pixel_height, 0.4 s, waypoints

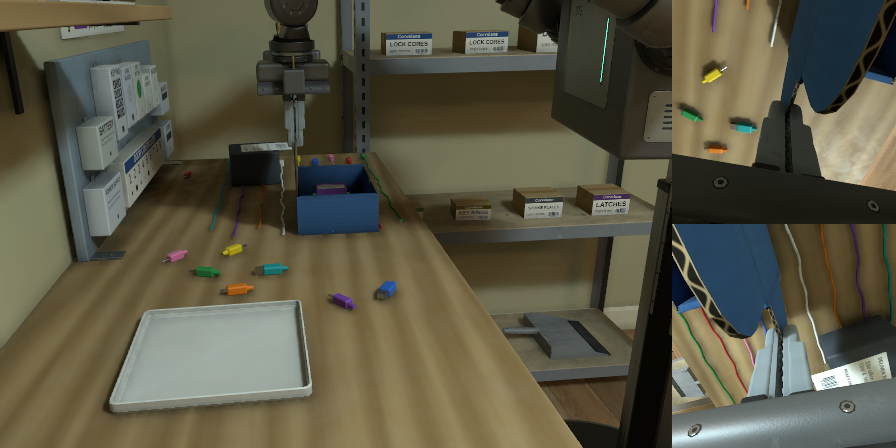R -89 194 1242, -1 100 -4, -100 -1 -2, 2. L -70 194 970, -1 100 3, 100 1 10, 2. Base. Camera 371, -1 33 94, 100 2 0

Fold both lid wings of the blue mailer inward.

R304112176499559502501 L308136177501440503501
